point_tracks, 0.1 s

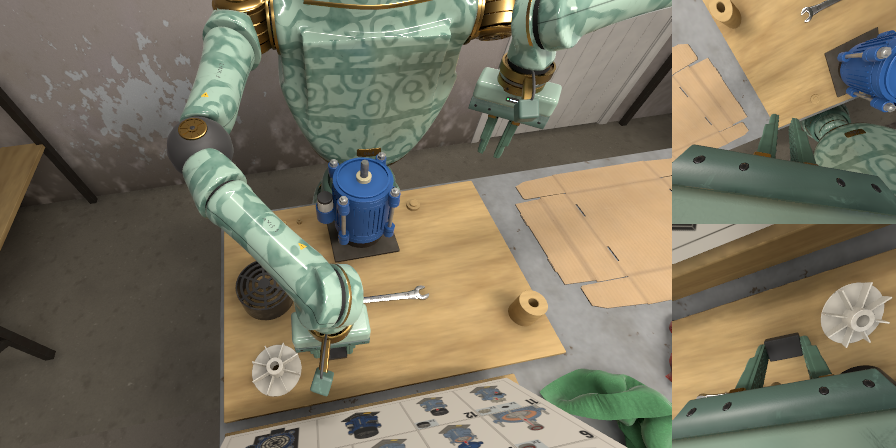R -5 211 606, 2 59 81, -99 11 -5, 45. L 265 -131 607, 1 59 81, -88 -37 29, 16. Base. Camera 1483, -2 -59 -81
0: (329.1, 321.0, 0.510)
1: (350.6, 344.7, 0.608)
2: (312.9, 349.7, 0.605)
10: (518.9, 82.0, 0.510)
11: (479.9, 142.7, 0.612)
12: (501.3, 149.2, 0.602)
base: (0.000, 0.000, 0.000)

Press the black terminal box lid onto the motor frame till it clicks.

0: (329.4, 299.1, 0.482)
1: (348.9, 327.9, 0.580)
2: (315.5, 332.3, 0.577)
10: (518.7, 81.5, 0.510)
11: (479.8, 142.3, 0.612)
12: (501.2, 148.8, 0.602)
